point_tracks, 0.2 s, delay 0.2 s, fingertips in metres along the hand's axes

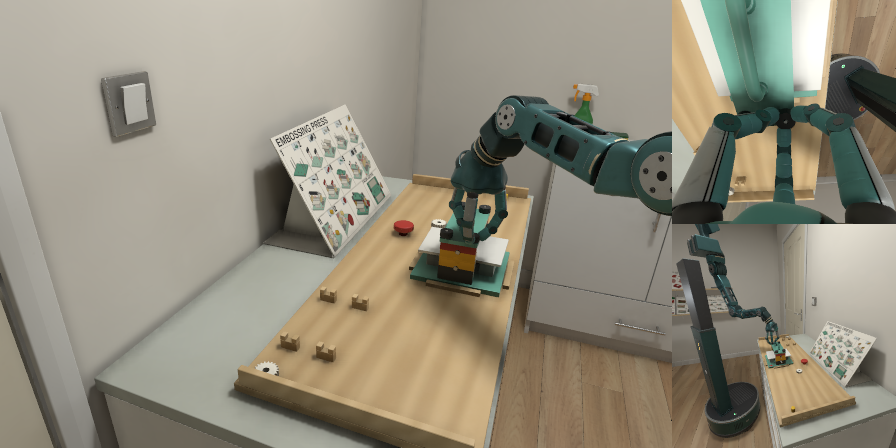R 257 17 900, 1 90 43, 53 36 -77, 16, tips 0 -15 152, 16 9 152, -14 8 152. Base. Camera 528, -1 -91 -42
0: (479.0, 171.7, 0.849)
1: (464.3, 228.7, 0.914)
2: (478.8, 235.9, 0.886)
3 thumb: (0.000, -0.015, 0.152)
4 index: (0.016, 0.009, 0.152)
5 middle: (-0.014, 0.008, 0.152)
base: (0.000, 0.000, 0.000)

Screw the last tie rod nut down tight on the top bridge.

0: (479.6, 171.3, 0.848)
1: (464.4, 228.1, 0.914)
2: (480.3, 236.0, 0.883)
3 thumb: (0.000, -0.018, 0.152)
4 index: (0.017, 0.010, 0.153)
5 middle: (-0.016, 0.010, 0.152)
